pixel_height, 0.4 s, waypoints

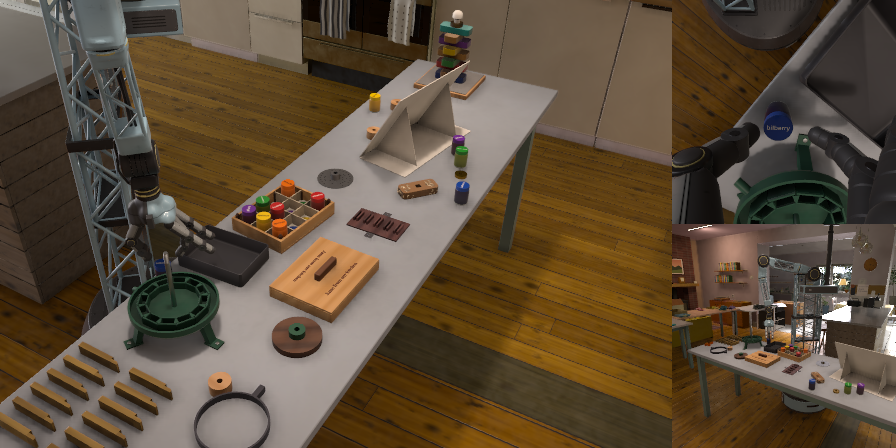R -430 1098 1375, 6 100 1, 99 -6 15, 57, tips 0 -41 176, 30 122 160, 0 39 178, -30 123 159. Base. Camera 1194, 1 59 81, 100 -1 0

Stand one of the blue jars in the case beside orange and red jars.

R160252094500500500501t500500500i500502498m500500500r500503498 B500500500
